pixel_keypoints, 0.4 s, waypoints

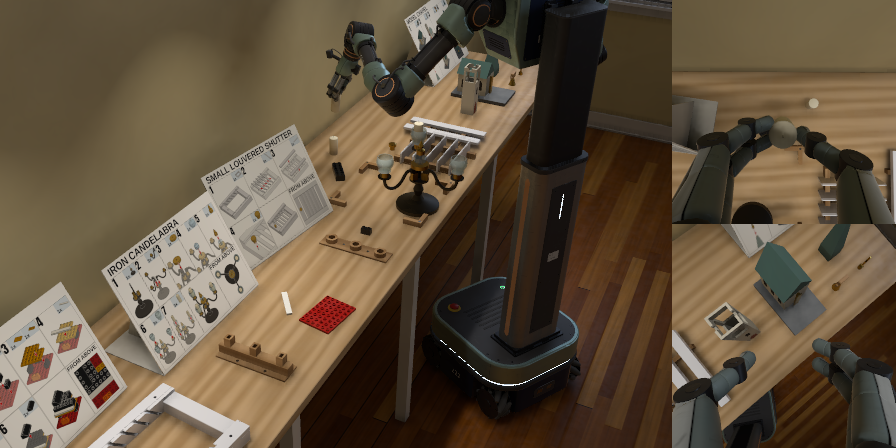R 642 -667 3175, -12 59 80, 90 -28 34, 62, tips 0 -40 146, 12 39 147, -12 39 147. L 3 -430 2795, -31 70 64, 50 -45 74, 22, tips 0 20 146, 12 -19 146, -12 -19 147. Base. Camera 1424, 0 -84 -54

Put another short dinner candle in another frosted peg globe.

R678196500659237499679229501t500500500i500500500 L523235485514278485510282489t500492497i500505498m500507498 B500500500
